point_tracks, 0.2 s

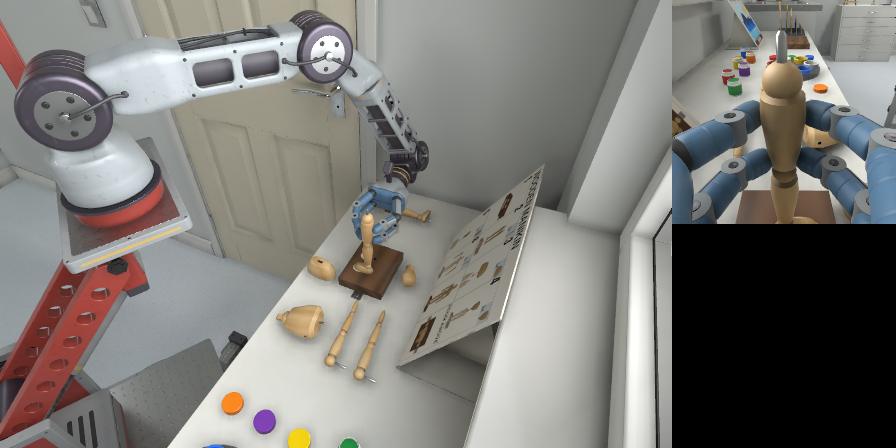R 71 15 898, -45 73 -52, -89 -28 37, 22, tips 19 -19 146, 18 19 147, -18 15 146, -18 -16 145. Base. Camera 774, -7 -74 -67
0: (388.5, 191.8, 0.960)
1: (376.5, 232.7, 0.890)
2: (358.7, 227.1, 0.906)
3: (0.019, -0.019, 0.146)
4: (0.018, 0.019, 0.147)
5: (-0.018, 0.015, 0.146)
6: (-0.018, -0.016, 0.145)
base: (0.000, 0.000, 0.000)

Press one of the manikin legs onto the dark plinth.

0: (388.5, 191.8, 0.960)
1: (373.4, 231.7, 0.893)
2: (361.7, 228.0, 0.903)
3: (0.018, 0.005, 0.136)
4: (0.018, -0.016, 0.129)
5: (-0.018, -0.018, 0.128)
6: (-0.018, 0.015, 0.129)
